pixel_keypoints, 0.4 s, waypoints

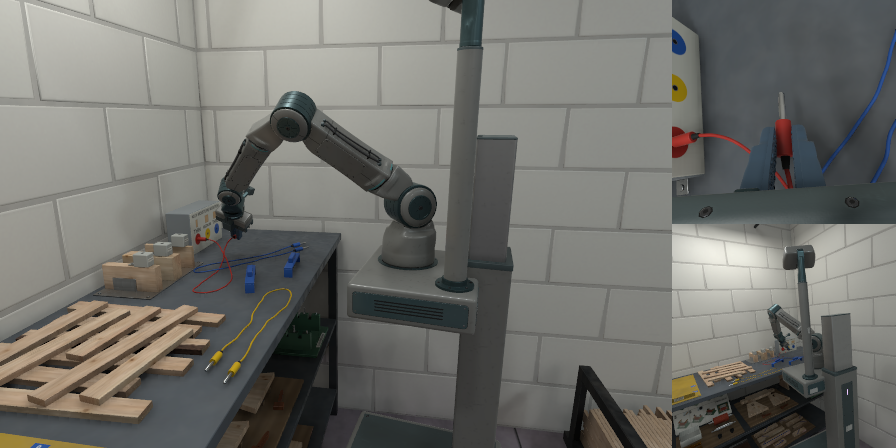R -335 35 1453, -11 60 79, 91 39 -16, 13. Base. Camera 467, 0 -97 -24

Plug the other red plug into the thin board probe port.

R394449482388486476391492473 B500500500
